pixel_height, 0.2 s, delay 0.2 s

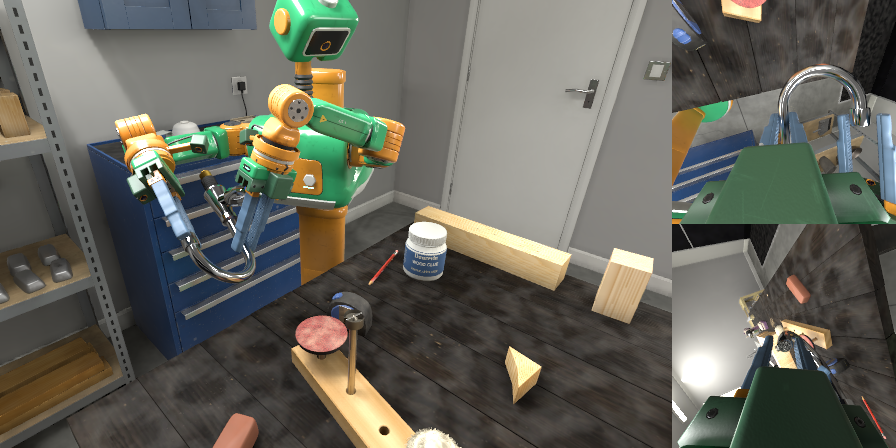R -208 271 492, 53 47 -71, 8 80 59, 31. L -143 316 555, -35 93 -11, -65 -33 -68, 15. Camera 473, 1 45 89, 100 -1 0

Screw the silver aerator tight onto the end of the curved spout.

R186235203500500500484 L244241159501500501485
